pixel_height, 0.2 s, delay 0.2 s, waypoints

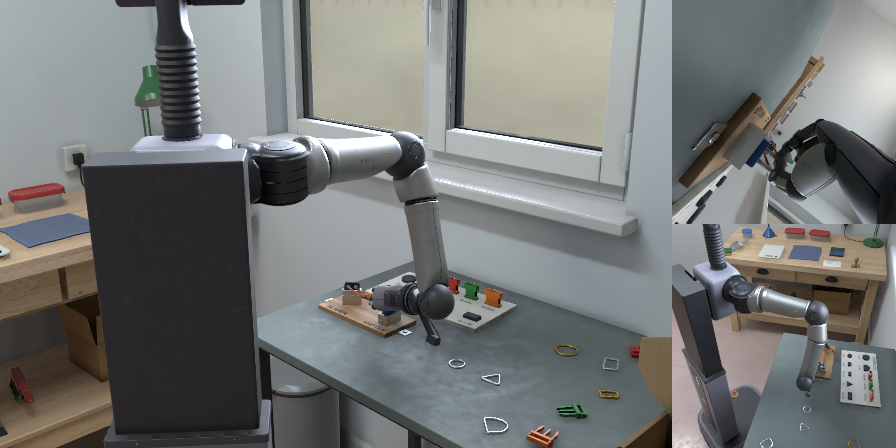R 93 675 1552, 5 30 95, -100 0 5, 0, tips 14 32 91, 16 43 93, 5 38 52, -8 36 47. Base. Camera 742, -1 31 95, 100 2 0

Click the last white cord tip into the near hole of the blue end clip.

R385300063t505526479i506476475m500500500r500500499 B500500500
